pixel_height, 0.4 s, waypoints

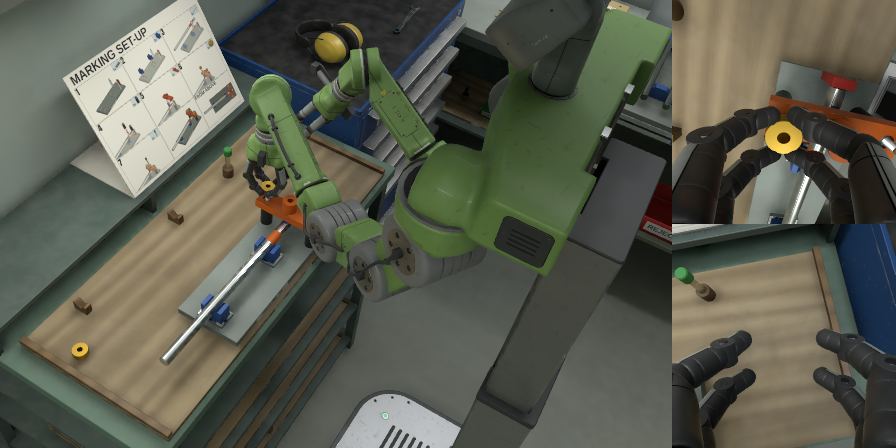R 56 1134 1318, -37 87 32, 65 0 76, 52, tips 19 -34 146, 18 35 147, -18 34 146, -18 -34 146. L -38 1170 1130, 1 100 0, 95 0 -32, 4, tips 19 9 146, 18 -11 146, -18 -9 146, -18 8 146. Base. Camera 1315, 7 75 66, 100 -10 0

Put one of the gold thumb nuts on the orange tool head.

R312119181500500500500t500500500i500500500m500500500r500500500 L267188136500500500496t499490495i501516493m501513495r501486493 B500500500
